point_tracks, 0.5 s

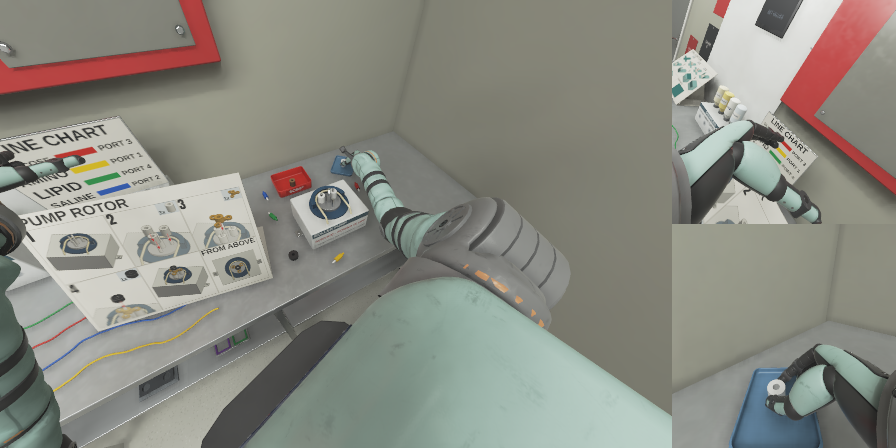R 34 -253 912, -62 9 78, 54 -66 51, 8, tips 13 25 104, 14 52 105, 5 37 57. L -388 -83 293, 8 -65 75, 100 3 -8, 81, tips 13 10 103, 18 -89 104, 3 -89 105. Base. Head -45 52. Camera 610, 3 -59 -80
0: (364.7, 150.8, 0.819)
1: (341.6, 162.6, 0.905)
2: (345.2, 159.0, 0.919)
3: (0.013, 0.025, 0.104)
4: (0.014, 0.052, 0.105)
5: (0.005, 0.037, 0.057)
10: (-104.1, 218.2, 0.203)
11: (73.4, 160.3, 0.289)
12: (5.3, 159.6, 0.298)
13: (0.013, 0.010, 0.103)
14: (0.018, -0.089, 0.104)
15: (0.003, -0.089, 0.105)
base: (0.000, 0.000, 0.000)
head: (-0.784, 0.903)

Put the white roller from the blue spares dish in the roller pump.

0: (365.7, 146.4, 0.803)
1: (342.6, 158.2, 0.892)
2: (345.2, 155.6, 0.902)
3: (0.014, 0.036, 0.101)
4: (0.015, 0.041, 0.102)
5: (0.005, 0.037, 0.054)
10: (-104.2, 218.4, 0.203)
11: (73.3, 160.3, 0.289)
12: (5.3, 159.7, 0.298)
head: (-0.782, 0.901)
